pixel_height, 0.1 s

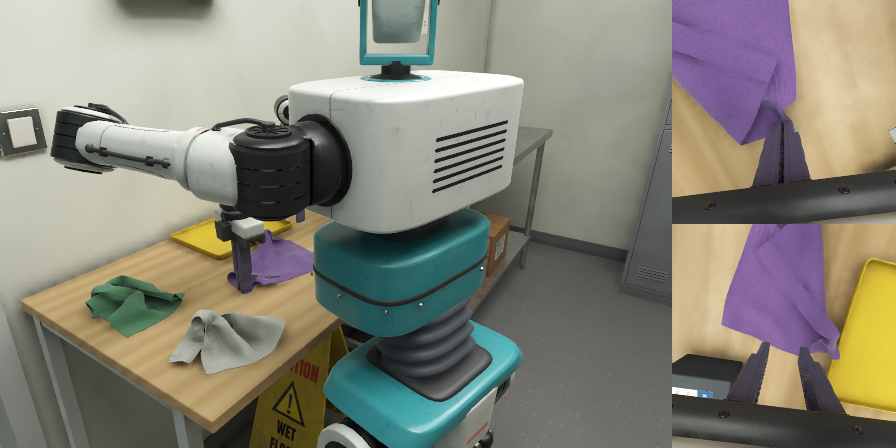R -112 437 1113, -1 100 1, -83 -1 56, 40. L -204 522 913, 0 100 1, 64 1 -76, 2. Base. Camera 536, 0 38 92, 100 1 0

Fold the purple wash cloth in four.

R301219092499490499500 L243286011500500500499 B500500500
